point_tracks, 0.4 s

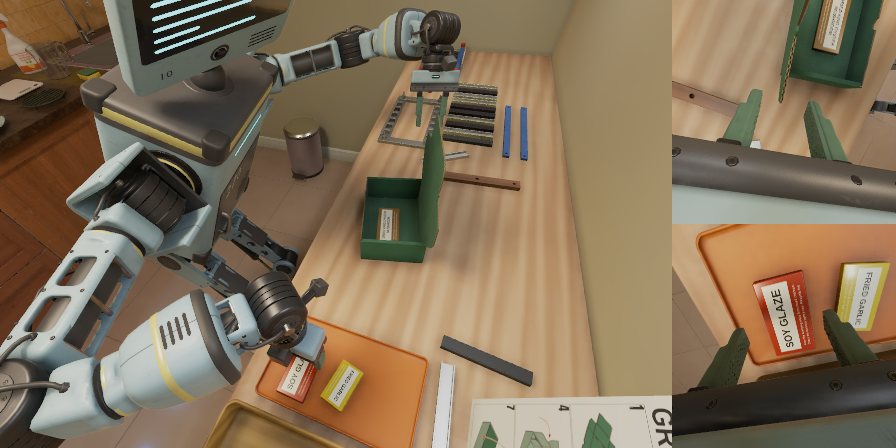R -70 246 599, 7 64 77, 92 26 -30, 76. L 243 -266 823, 0 92 40, -99 -7 15, 44. Base. Camera 677, -7 -66 -75
0: (286.6, 328.3, 0.507)
1: (276.5, 343.1, 0.613)
2: (321.0, 362.6, 0.584)
10: (434.2, 69.9, 0.775)
11: (415.8, 120.9, 0.828)
12: (441.1, 121.3, 0.818)
base: (0.000, 0.000, 0.000)

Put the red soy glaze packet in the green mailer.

0: (285.8, 340.2, 0.523)
1: (276.3, 353.4, 0.629)
2: (319.5, 372.8, 0.600)
10: (434.3, 70.0, 0.775)
11: (415.9, 120.9, 0.828)
12: (441.2, 121.3, 0.818)
